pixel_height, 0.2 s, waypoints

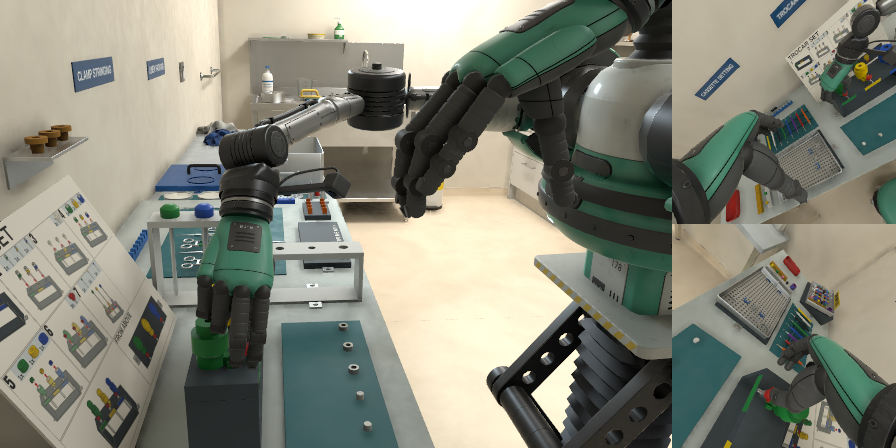R -92 324 541, -12 99 -1, 10 0 -99, 37, tips 15 21 124, 24 73 125, 6 72 125, -10 40 66, -21 39 60. L 112 105 391, 0 100 0, 99 0 11, 96, tips 15 12 123, 21 -106 124, 4 -106 125, -13 -107 122, -28 -104 102. Base. Camera 483, 1 32 95, 100 -2 0

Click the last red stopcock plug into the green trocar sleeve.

R245359135500500500499t500500500i500500500m500500500r500500500l500500500 L485192377 B500500500
